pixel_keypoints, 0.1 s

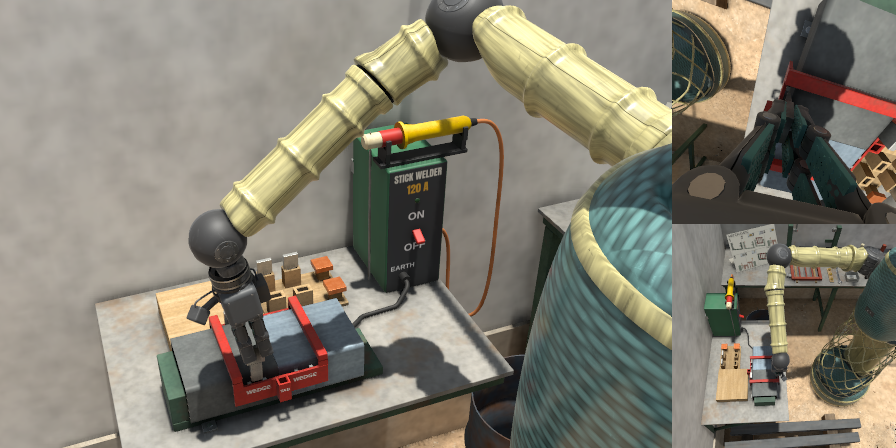R -135 204 1308, 18 79 59, -36 -50 78, 9. Base. Camera 1049, -1 -84 -55

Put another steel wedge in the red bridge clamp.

R401606502421690505417679500 B500500500
